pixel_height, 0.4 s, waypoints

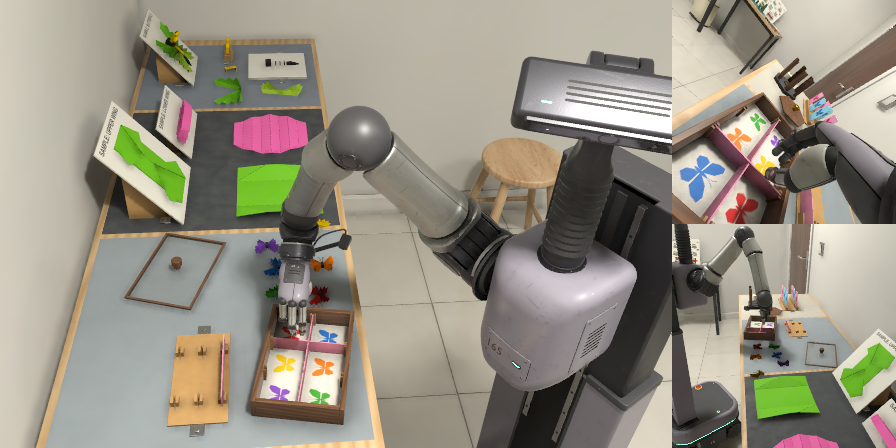R -41 908 852, -1 99 -15, -9 -15 -98, 14, tips 12 26 105, 20 53 105, 5 53 105, -8 34 56. Base. Camera 982, 2 62 78, 100 -3 0

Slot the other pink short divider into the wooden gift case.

R290320087500515503499i500500500m500500500r500500500 B499500500
